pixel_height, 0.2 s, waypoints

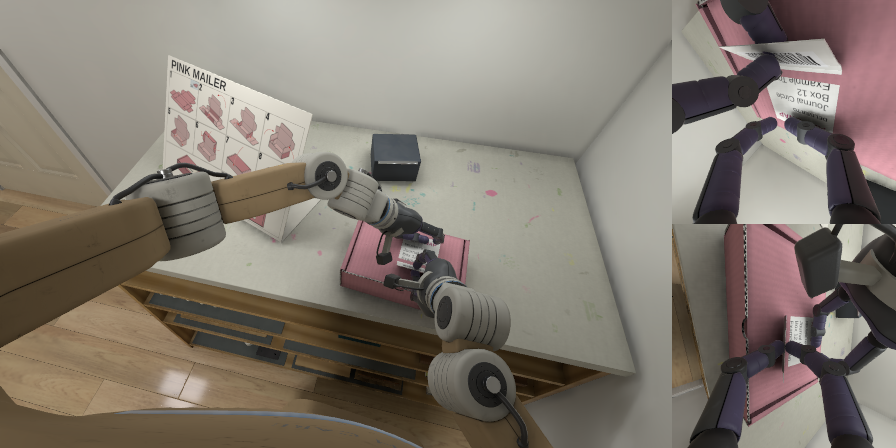R 155 561 309, -3 73 68, 24 -65 72, 0, tips 0 -6 146, 0 9 147. L 190 567 384, 69 71 11, -68 60 42, 8, tips 0 9 143, 0 -16 147. Base. Head 16 53. Camera 653, 0 80 60, 100 0 0

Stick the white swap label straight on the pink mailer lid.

R416269094500500500515t500489500i500508500 L426242076499500501528t500529508i500500500 E499500
